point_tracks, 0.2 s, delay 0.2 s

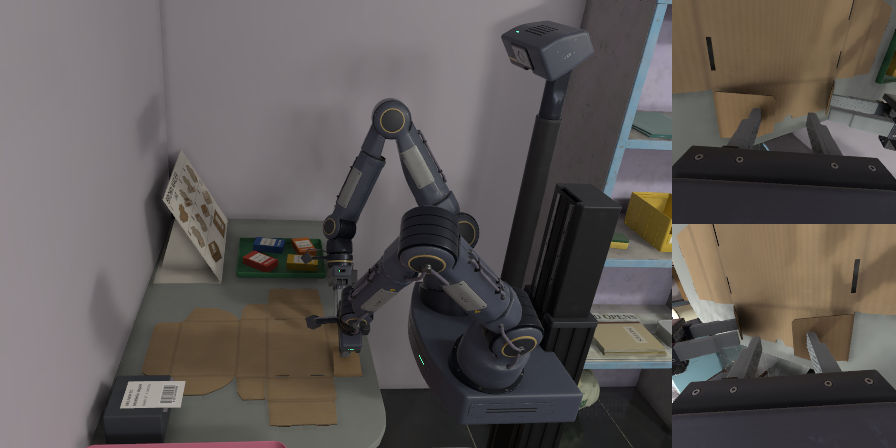R 9 231 1495, 0 99 -16, -12 16 98, 56. L 20 277 1399, -11 49 86, -4 -87 49, 57. Base. Camera 908, 7 -90 -43
0: (338.5, 266.4, 1.514)
1: (340.4, 313.0, 1.457)
2: (336.7, 313.3, 1.532)
10: (349.8, 321.4, 1.295)
11: (342.5, 323.4, 1.418)
12: (344.0, 354.5, 1.380)
base: (0.000, 0.000, 0.000)

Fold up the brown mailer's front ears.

0: (337.9, 275.5, 1.521)
1: (339.7, 322.3, 1.464)
2: (336.1, 322.1, 1.538)
10: (348.4, 329.3, 1.309)
11: (341.3, 330.5, 1.431)
12: (342.8, 361.5, 1.393)
